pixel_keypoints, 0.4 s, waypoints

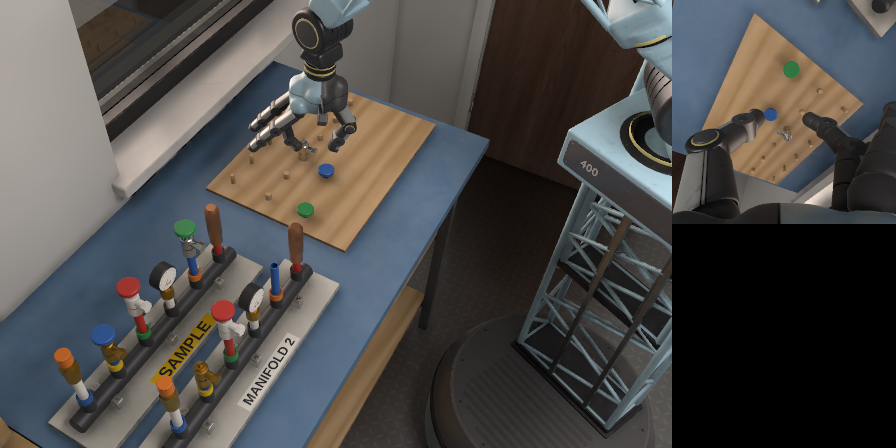R -43 -168 1437, -7 66 75, -100 -2 -8, 52, tips 0 -39 176, 30 125 157, 0 36 178, -30 124 157. Base. Camera 1154, 2 -66 -75

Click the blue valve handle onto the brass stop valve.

R493329582508391578473392576t500500500i500500500m500500500r500500500 B500500500
